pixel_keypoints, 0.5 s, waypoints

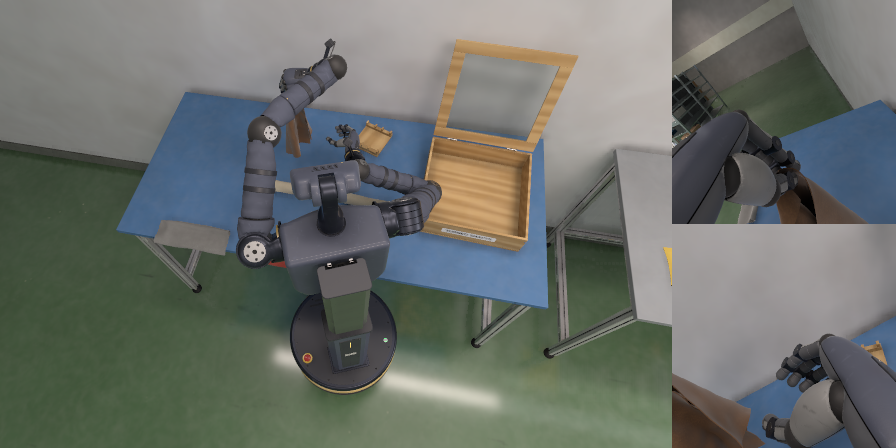R -7 -330 1540, -73 -34 59, 61 -71 34, 40, tips 15 20 124, 21 74 125, 4 75 125, -13 75 121, -27 77 109. L -159 -460 1429, -30 24 92, 95 15 27, 0, tips 15 -40 124, 24 -51 126, 4 -49 125, -12 -47 122, -28 -49 110. Base. Camera 2341, -4 -47 -88

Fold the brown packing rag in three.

R522376501492372502501359499t500500500m500500499l500500500 L460268500t502482493i497512495m501504498 B500500500
